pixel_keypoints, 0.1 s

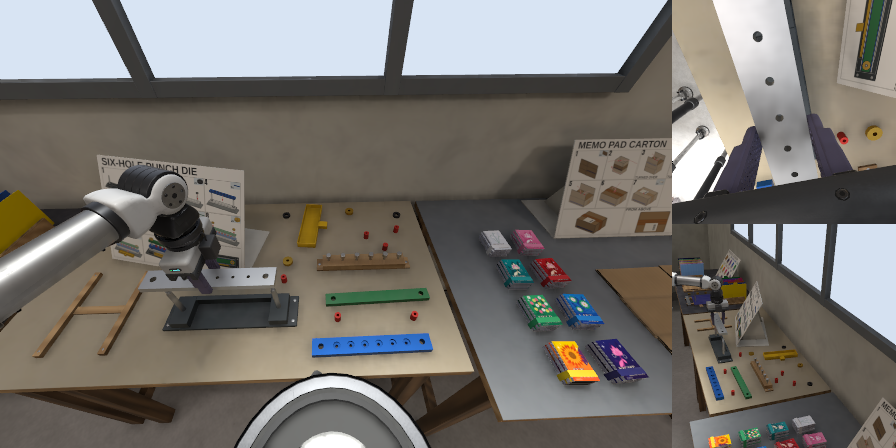R -261 110 524, 0 71 71, -4 -71 71, 44. Base. Camera 612, 0 -71 -71

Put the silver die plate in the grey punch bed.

R355525514375598520382565505 B500500500
